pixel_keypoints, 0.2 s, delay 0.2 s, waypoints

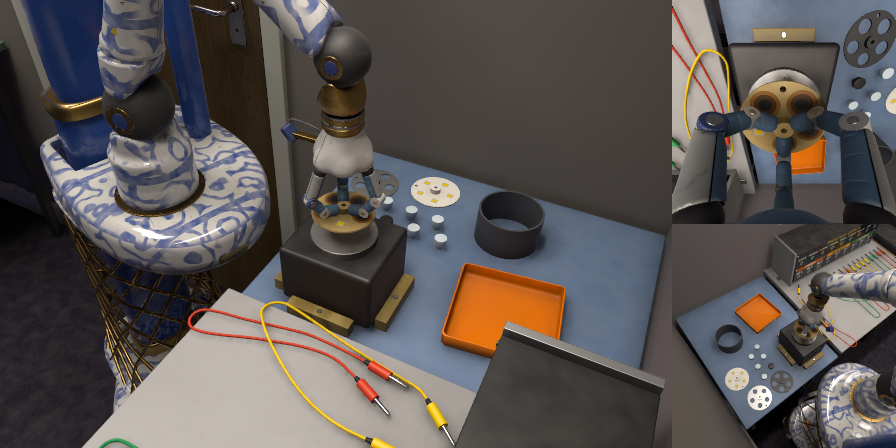R 12 -21 919, 1 76 65, 86 -35 38, 17, tips 0 -16 132, 14 8 132, -14 8 132. Base. Camera 1516, -1 -76 -65

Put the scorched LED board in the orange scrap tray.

R506372493501476497513469491t500502498i494497496m506497496 B501501500
